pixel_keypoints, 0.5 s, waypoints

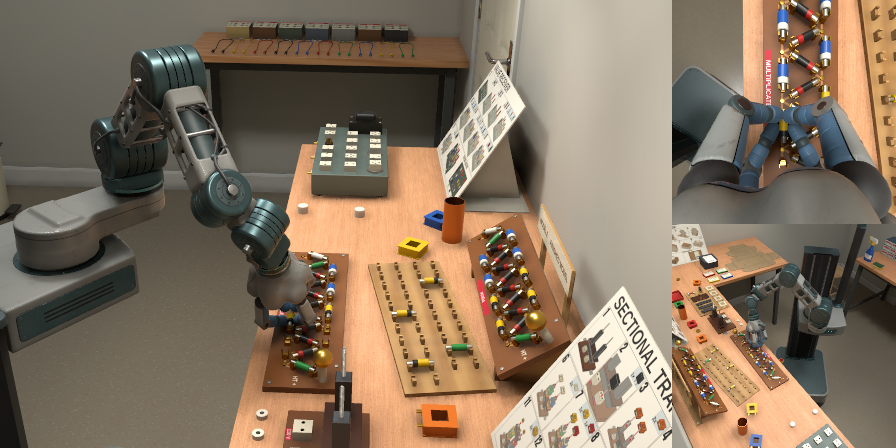R -81 155 1401, 13 57 81, 71 52 -47, 16, tips 0 -14 153, 11 0 152, 0 21 156, -22 0 157. Base. Camera 794, 1 -90 -44

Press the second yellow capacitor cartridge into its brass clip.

R450560495446605496463630493t500491504i511500504m500503501r497500501 B500500500
